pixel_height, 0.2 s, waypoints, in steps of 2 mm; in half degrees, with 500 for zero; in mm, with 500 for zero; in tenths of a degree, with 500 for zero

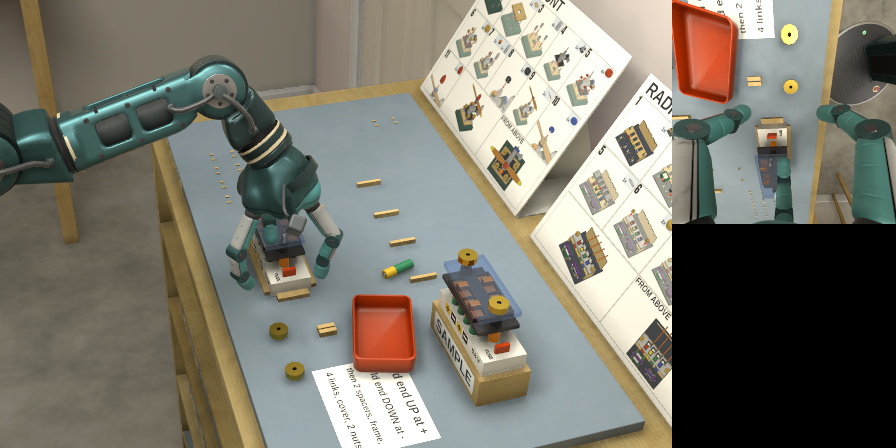R -54 791 965, 0 100 0, -97 0 26, 87, tips 0 -52 153, 45 26 152, -45 26 152. Base. Camera 1737, 1 61 80, 100 -2 0

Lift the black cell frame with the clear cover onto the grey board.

R281227481500517500501t500500500i500500500m500500500 B500500500
